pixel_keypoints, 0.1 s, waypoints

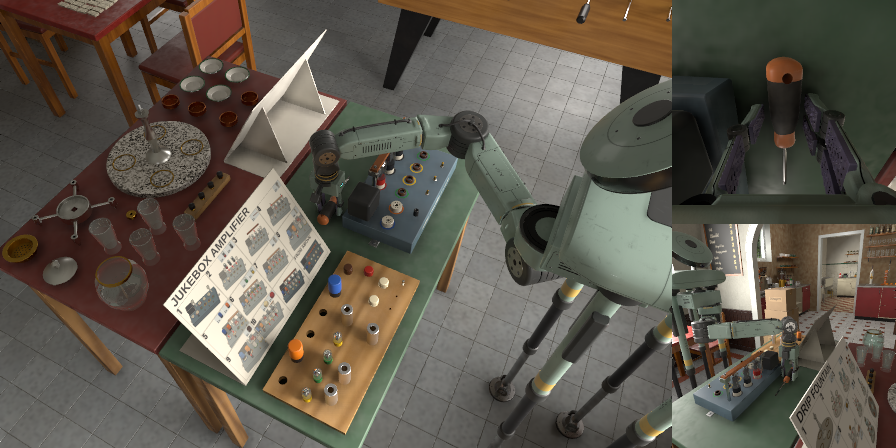R -18 -50 1526, 4 56 83, -91 -32 27, 46. Base. Camera 1189, -2 -61 -79

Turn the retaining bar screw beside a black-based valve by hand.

R490426490503472491482461491 B500500500
